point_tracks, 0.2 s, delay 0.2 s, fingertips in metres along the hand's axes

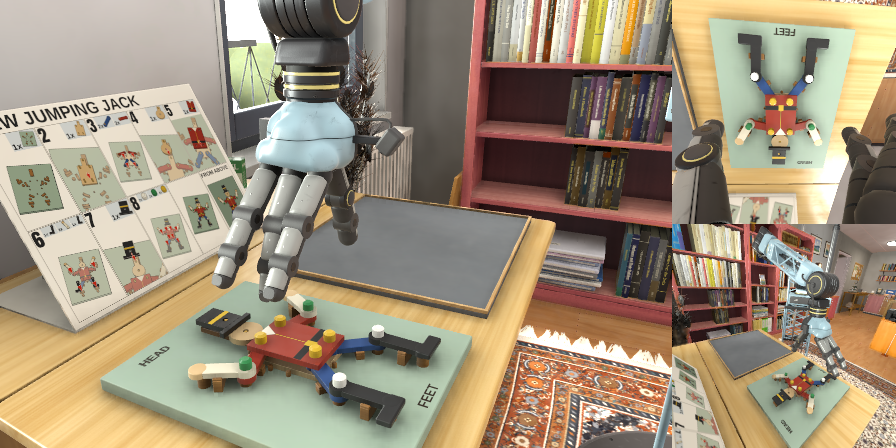R -27 33 624, -1 95 32, -46 28 -84, 152, tips 0 -93 176, 30 124 157, 0 90 178, -30 124 157. Base. Camera 421, -1 -94 -35
0: (311.1, 149.7, 0.586)
1: (344.6, 230.2, 0.696)
2: (270.4, 278.6, 0.551)
3 thumb: (0.000, -0.093, 0.176)
4 index: (0.030, 0.124, 0.157)
5 middle: (0.000, 0.090, 0.178)
6 ring: (-0.030, 0.124, 0.157)
base: (0.000, 0.000, 0.000)

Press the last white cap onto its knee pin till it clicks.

0: (313.3, 148.0, 0.580)
1: (348.3, 225.9, 0.693)
2: (275.1, 279.4, 0.550)
base: (0.000, 0.000, -0.001)
